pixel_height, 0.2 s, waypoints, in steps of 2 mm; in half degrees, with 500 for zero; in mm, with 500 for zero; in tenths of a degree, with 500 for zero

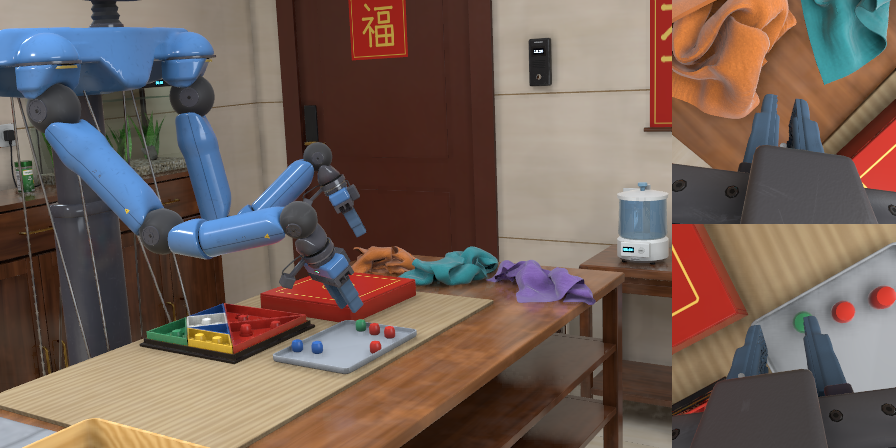R -2 492 1809, 41 86 30, 58 0 -81, 34. L 36 434 2312, 44 90 1, -2 2 -100, 13. Base. Camera 1386, -1 18 98, 100 6 0

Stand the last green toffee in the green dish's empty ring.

R358303445502494498500 L358229476 B500500500
